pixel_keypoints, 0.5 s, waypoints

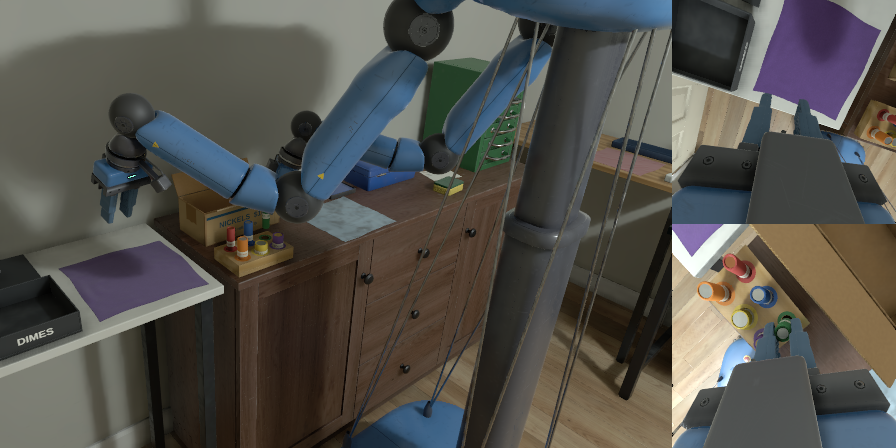R -168 -44 1409, -44 84 32, -21 -45 87, 17. L -427 -24 1100, -35 73 59, 61 -31 73, 30. Base. Camera 1511, 7 -90 -44

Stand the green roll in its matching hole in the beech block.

R452435514432499519431494508 L289408500 B500500500
